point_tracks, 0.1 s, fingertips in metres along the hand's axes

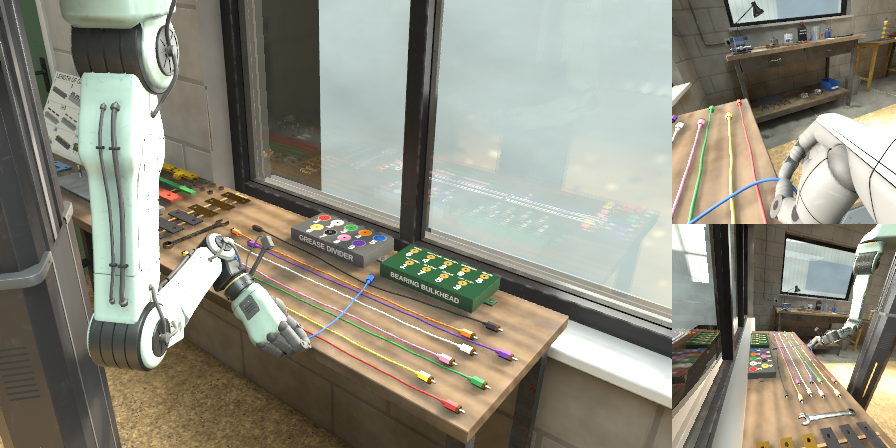R -59 242 1198, 66 61 44, 20 43 -88, 0, tips 22 45 129, 26 62 130, 8 54 77, -14 52 68. Base. Camera 742, 0 -90 -44
0: (263.0, 311.0, 1.145)
1: (304.7, 340.5, 1.207)
2: (306.2, 346.5, 1.190)
3 thumb: (0.022, 0.045, 0.129)
4 index: (0.026, 0.062, 0.130)
5 middle: (0.008, 0.054, 0.077)
6 ring: (-0.014, 0.052, 0.068)
base: (0.000, 0.000, 0.000)

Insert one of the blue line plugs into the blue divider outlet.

0: (263.8, 311.5, 1.137)
1: (303.9, 339.8, 1.205)
2: (306.6, 347.9, 1.182)
3 thumb: (0.022, 0.036, 0.129)
4 index: (0.023, 0.077, 0.130)
5 middle: (0.008, 0.052, 0.086)
6 ring: (-0.014, 0.048, 0.077)
